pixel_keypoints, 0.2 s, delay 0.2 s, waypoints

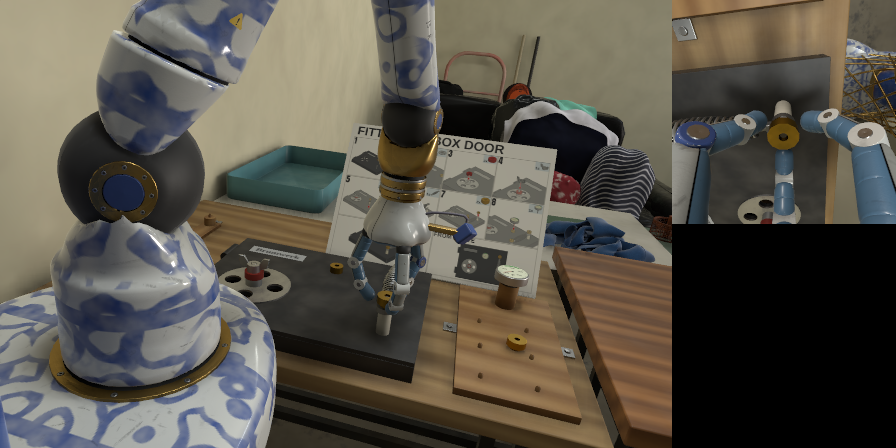R 74 102 683, -8 93 35, -78 16 -60, 35, tips 0 -26 146, 22 13 147, -22 13 147. Camera 414, 9 -93 -35

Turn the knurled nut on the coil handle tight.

R560487498562597497537611500t500502500i498498500m503498500
